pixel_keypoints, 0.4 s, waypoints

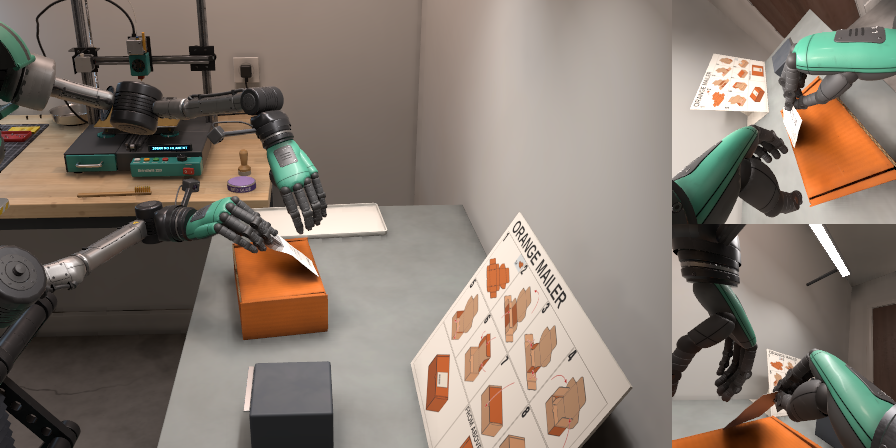R -118 19 1316, 89 46 8, 35 -54 -76, 0, tips 15 44 123, 22 50 126, 4 48 124, -12 43 120, -27 49 110. L -73 -13 1409, 20 81 54, -34 -46 82, 56, tips 15 -12 125, 21 -82 125, 4 -82 125, -13 -83 121, -28 -85 109. Base. Camera 1571, -1 -91 -41

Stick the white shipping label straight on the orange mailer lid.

R366476499426528505429522504t505523489i496476488m501493496r500500500l500501500 L444405500454475499465501502i500500500m500500500r500501500l500500500 B500500500
